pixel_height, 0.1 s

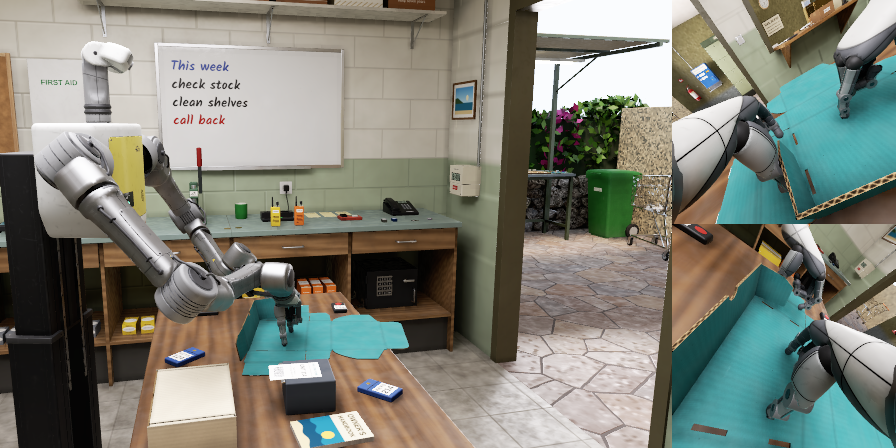R -142 601 1542, 5 100 0, 16 -1 99, 59, tips 10 0 134, 16 103 136, 7 47 80, -11 44 71. L -164 586 1709, 23 96 -14, -97 23 -4, 23, tips 15 -23 122, 17 -78 124, 7 -47 80, -11 -43 71. Base. Camera 619, 0 17 98, 100 0 0

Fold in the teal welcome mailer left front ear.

R286340000500500501485t502513501i500494501m500500500r500500500 L283314026496509508499t499501500i500501500m500500500r500500500 B500500500
